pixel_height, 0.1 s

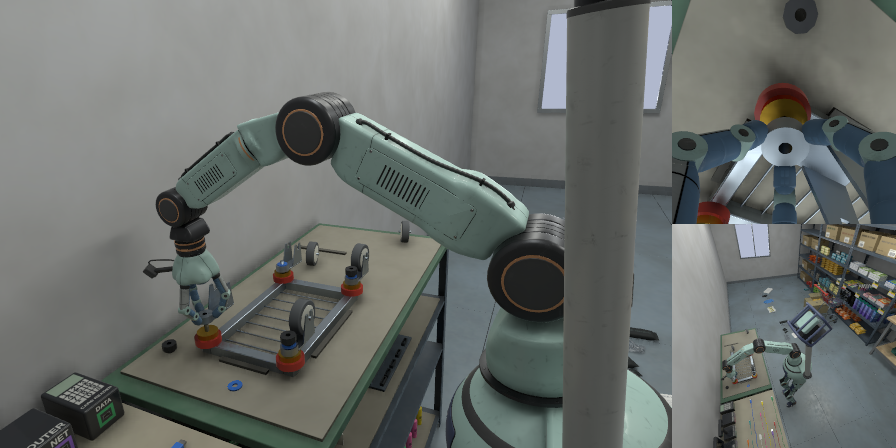R -308 504 853, 2 100 3, 39 -4 92, 30, tips 0 -22 146, 20 12 146, -20 12 145. Base. Camera 607, -2 34 94, 100 4 0

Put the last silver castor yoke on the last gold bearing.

R204313102500500500485t500515493i477488486m524489486 B500500500
